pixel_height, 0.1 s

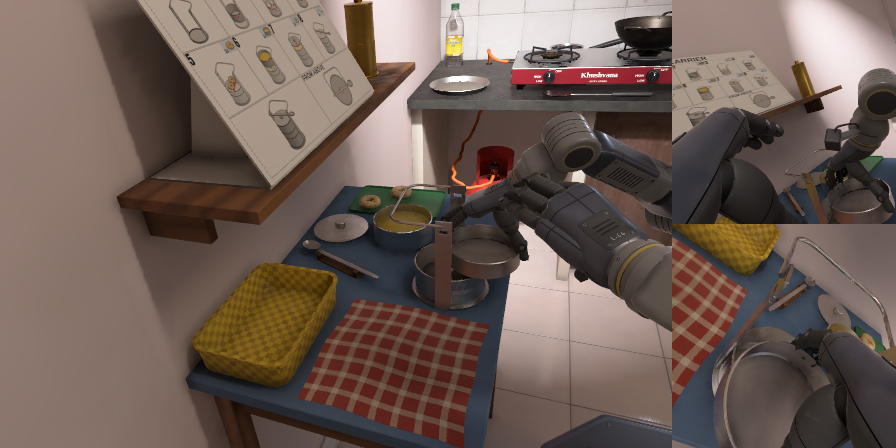R 211 491 717, -2 100 0, -88 -1 47, 96, tips 16 -24 117, 22 118 117, 4 117 119, -13 114 118, -29 110 98. L 231 318 490, -5 64 77, 40 72 -57, 96, tips 15 12 123, 21 -106 124, 4 -106 125, -13 -107 122, -28 -104 102. Base. Camera 590, -5 50 87, 99 10 0

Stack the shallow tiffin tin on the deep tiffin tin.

R470248096501500499500t494516505i499484506m501489503r502486504l500500500 L555229271500500500500 B500500500
